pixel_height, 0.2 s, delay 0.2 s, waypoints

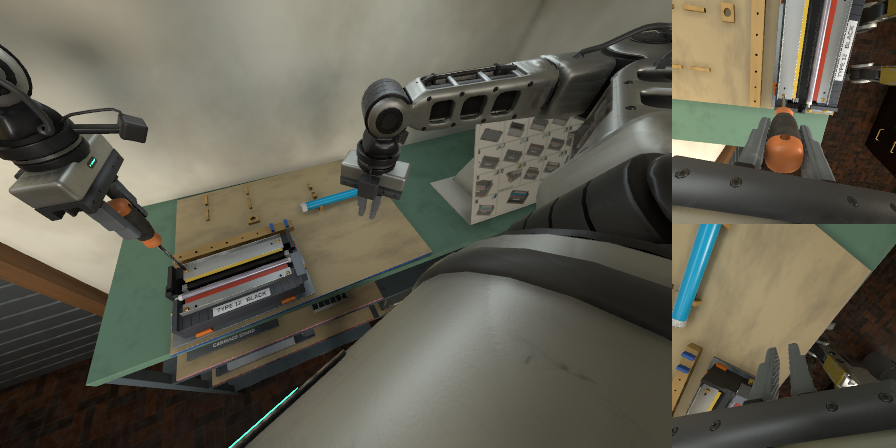R 67 350 317, -1 100 0, 93 1 -38, 13. L -322 274 225, 1 100 0, 27 0 -96, 33. Base. Head -38 51. Camera 499, 0 78 63, 100 0 0

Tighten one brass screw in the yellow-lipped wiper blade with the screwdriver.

R367210150 L135224217500557500467 B500500500 E503499
